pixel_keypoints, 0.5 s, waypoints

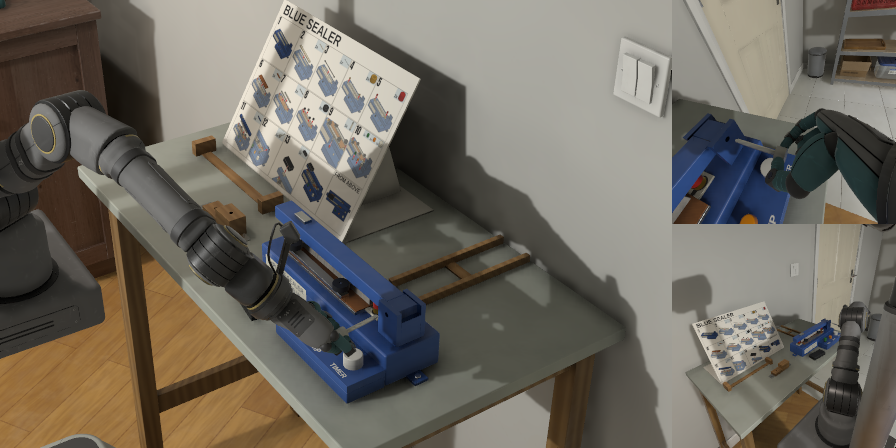R 10 152 1483, 49 28 82, 53 65 -54, 6, tips 15 25 91, 16 50 92, 5 38 52. Base. Camera 1018, 0 -84 -54

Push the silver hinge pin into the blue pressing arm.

R466635504508654503516670505t501508497i501492496m500500500 B500500500
